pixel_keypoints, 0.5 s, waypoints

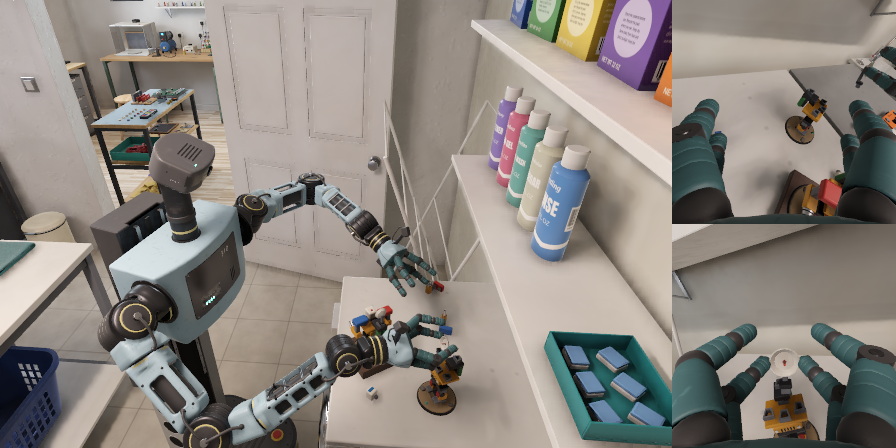R 231 251 907, 98 -9 21, 21 69 -70, 47, tips 19 -32 131, 19 32 131, -19 22 134, -19 -21 133. L 218 153 1120, 63 68 -36, -59 12 -80, 112, tips 19 66 131, 19 -66 131, -19 -66 131, -19 66 131. Base. Camera 958, -1 -84 -54

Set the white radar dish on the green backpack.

R571701583610654573626691565t500501500i500500500m500484496r500515496 L574603525581656508617642474i500500500m500500500 B500500500
